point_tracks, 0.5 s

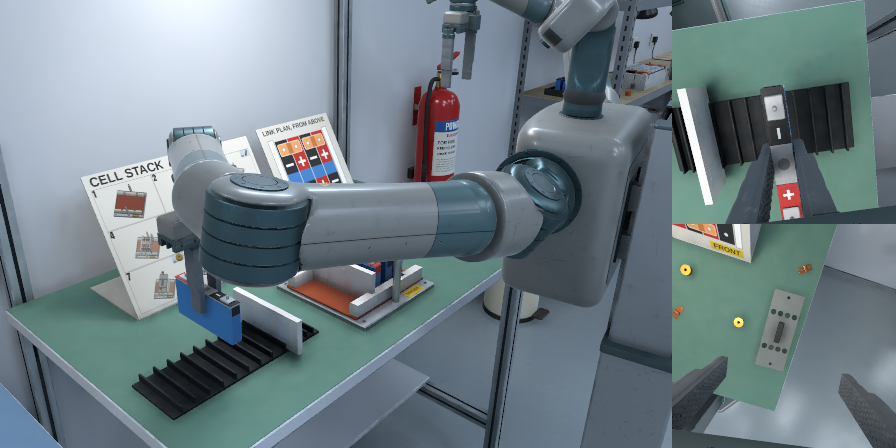R 311 -375 1573, -1 92 40, 54 -33 77, 128. L -214 127 1012, -1 92 40, -67 29 -69, 22. Base. Camera 1510, 1 -92 -40
0: (459.7, 29.0, 1.526)
1: (444.2, 82.0, 1.516)
2: (466.3, 73.4, 1.631)
10: (200.8, 234.1, 0.964)
11: (195.9, 304.6, 0.998)
12: (216.3, 295.1, 1.026)
base: (0.000, 0.000, 0.000)

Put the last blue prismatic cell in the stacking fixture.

0: (459.6, 29.3, 1.527)
1: (444.1, 82.2, 1.518)
2: (466.2, 73.7, 1.632)
10: (273.6, 189.3, 1.063)
11: (271.6, 252.9, 1.104)
12: (279.7, 249.3, 1.118)
base: (0.000, 0.000, 0.001)
